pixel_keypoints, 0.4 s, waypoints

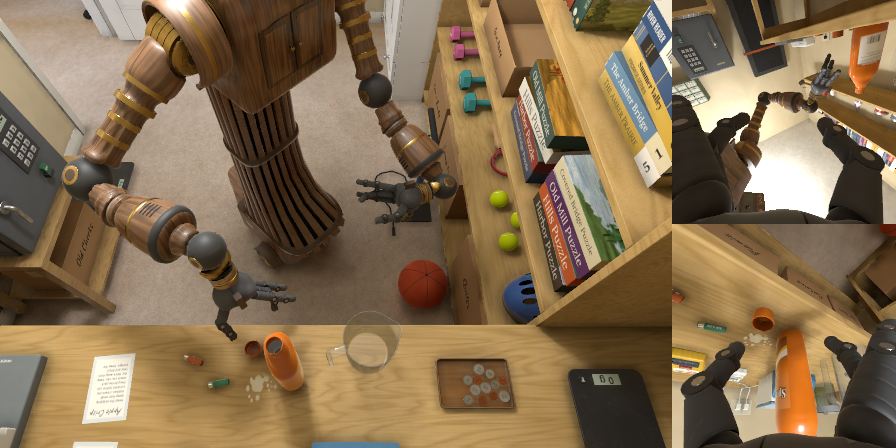R -192 222 979, 26 73 63, 80 -53 27, 94, tips 0 -56 145, 23 101 131, 0 55 146, -23 100 132. L 99 -41 1168, -92 29 -26, 38 61 -69, 79, tips 0 49 145, 23 -101 131, 0 -48 146, -23 -101 131. Camera 1056, -2 -49 -87

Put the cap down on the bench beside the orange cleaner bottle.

R396588496395661496439615498t500499500i500502498m500500500r500504496 L572459500544494497526460502t500500500i500498498m500500500r500498498
